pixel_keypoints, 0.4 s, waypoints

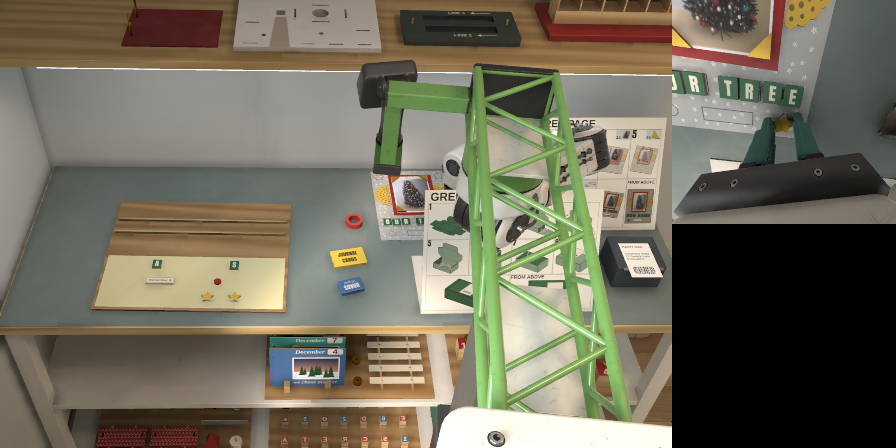R 301 9 2034, -4 72 69, 93 -24 29, 28. Base. Camera 2225, 3 -72 -69

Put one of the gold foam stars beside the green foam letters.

R618454501601509500622501502 B500500500
